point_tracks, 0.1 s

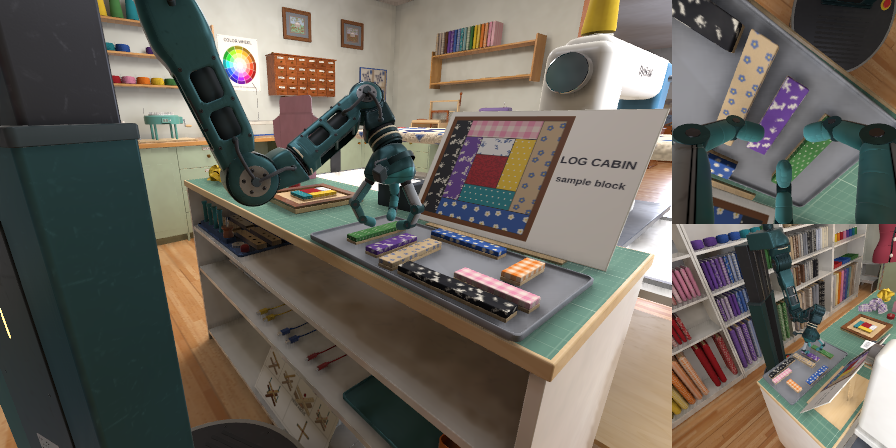R 103 3 675, 0 95 32, -65 -24 72, 48, tips 0 -33 136, 28 16 137, -28 16 137. Base. Camera 261, -1 -95 -31
0: (389.3, 164.6, 0.636)
1: (399.8, 228.9, 0.650)
2: (374.1, 220.6, 0.699)
3: (0.000, -0.033, 0.136)
4: (0.028, 0.016, 0.137)
5: (-0.028, 0.016, 0.137)
base: (0.000, 0.000, 0.000)

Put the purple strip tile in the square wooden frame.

0: (391.3, 169.8, 0.634)
1: (402.0, 234.2, 0.647)
2: (376.4, 225.6, 0.697)
3: (0.000, -0.032, 0.136)
